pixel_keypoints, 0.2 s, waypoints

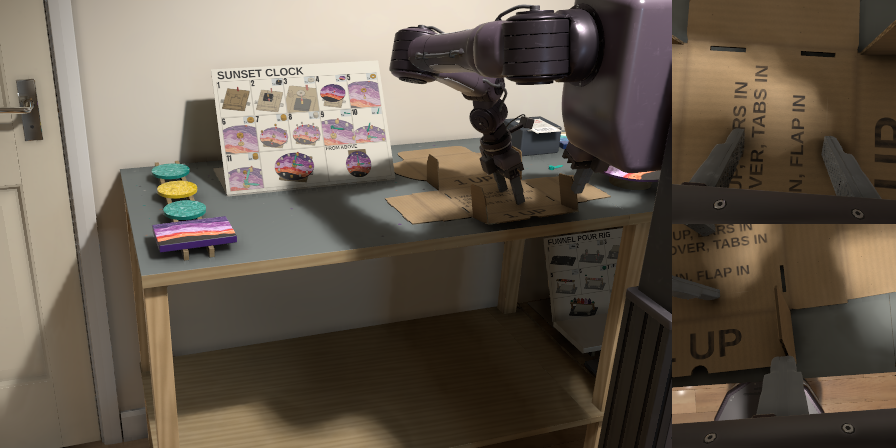R 532 -82 1731, -12 73 68, 95 -11 29, 0. L 409 -74 1842, 34 80 49, 31 39 -87, 70. Base. Camera 695, 2 -91 -41

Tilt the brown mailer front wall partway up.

R746360520723424519733423520 L660391501683467499662445502 B500500500
